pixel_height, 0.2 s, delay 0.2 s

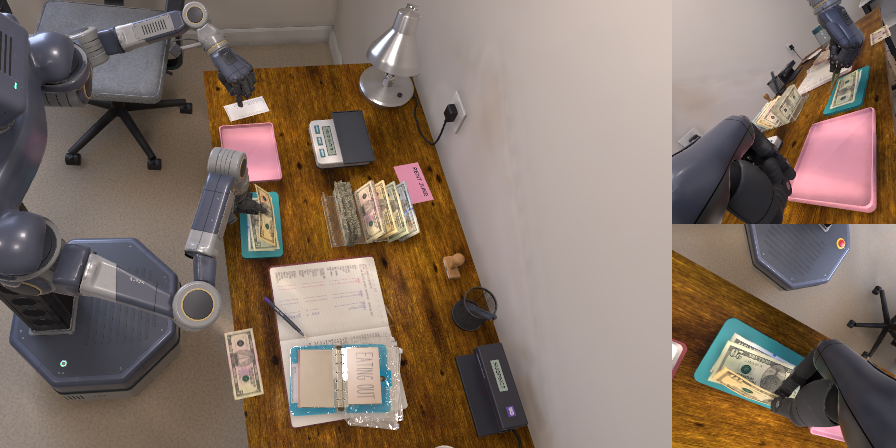R -11 1240 691, 72 68 12, -69 72 10, 0, tips 15 41 125, 16 52 126, 7 44 69, -10 41 62, -22 40 56. L -83 1220 1009, 29 90 -31, -63 43 65, 0, tips 21 -44 80, 17 -48 125, 6 -43 75, -10 -41 66, -22 -39 60. Base. Camera 1317, 13 87 47, 99 -14 0

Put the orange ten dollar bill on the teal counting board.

R253218046500500500500t500508497i501493497m500500501r500500501l500500500 L239101096t501500500i500500500m500500500r500500501l500500500
